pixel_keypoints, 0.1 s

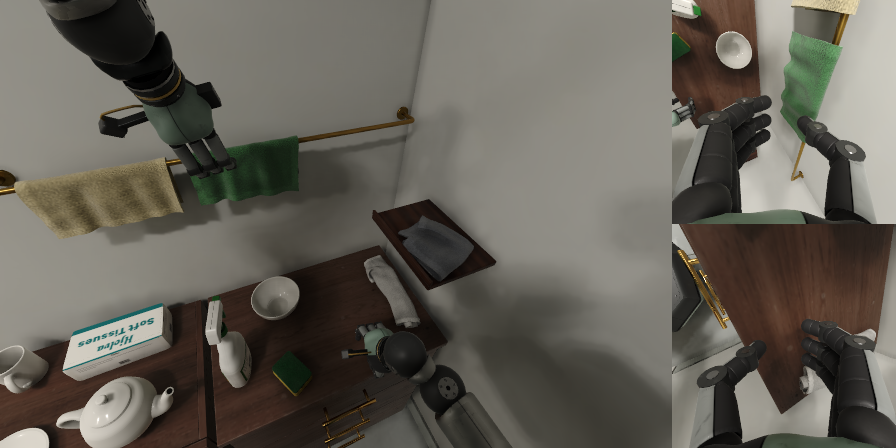R 87 323 716, -17 37 92, -15 -93 34, 41, tips 0 -30 145, 23 28 146, 0 28 147, -23 28 146. L -210 -124 472, 0 28 96, -33 -91 26, 30, tips 0 25 145, 23 -23 146, 0 -23 147, -23 -23 146. Base. Head -8 42. Camera 810, 0 -74 -67

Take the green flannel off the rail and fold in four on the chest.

R547676507533692508530651508t500498500i500503500m500503500r500502500 L337317502374374500379406503t500500500i500500500m500500500r500500500
